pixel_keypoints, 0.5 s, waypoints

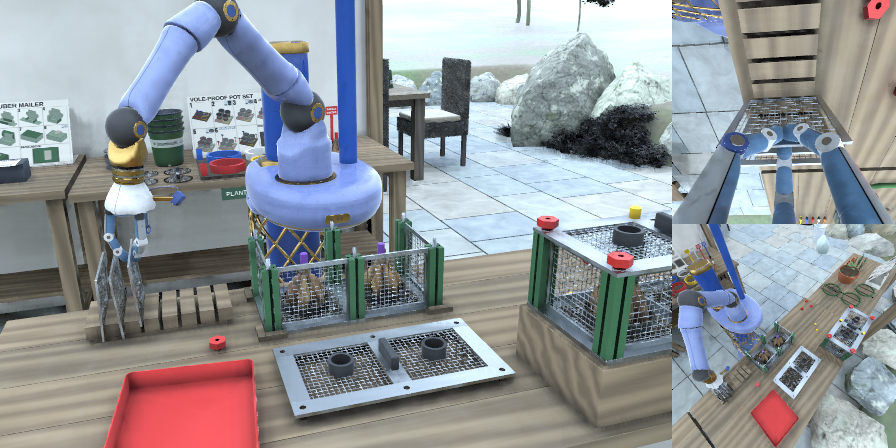R -401 60 1184, -6 95 32, -30 28 -91, 2, tips 0 -8 146, 7 2 146, -10 6 147. Base. Camera 584, -3 -94 -33

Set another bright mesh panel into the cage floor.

R312395464319486464312488469t500509495i487495492m516491490
